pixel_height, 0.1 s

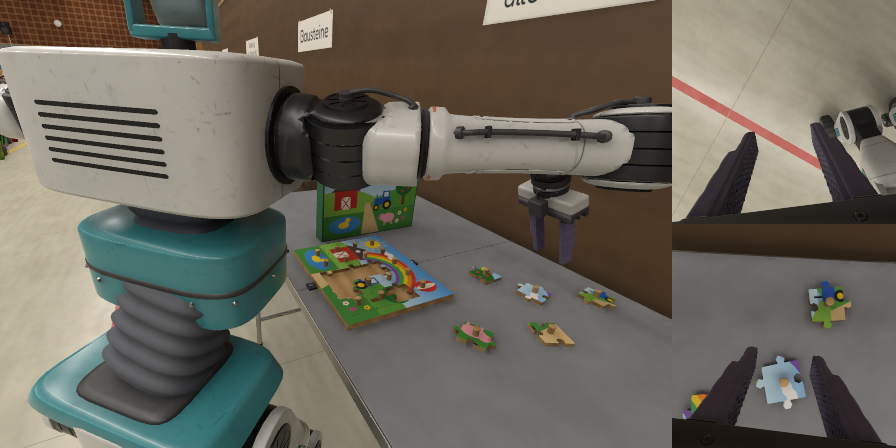R 516 344 677, 37 92 13, 33 0 -95, 58. L -468 330 828, 0 100 0, 91 0 -42, 58. Base. Camera 458, 2 40 92, 100 -4 0

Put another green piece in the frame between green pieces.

R571263089502511494500 L156205128 B500500500
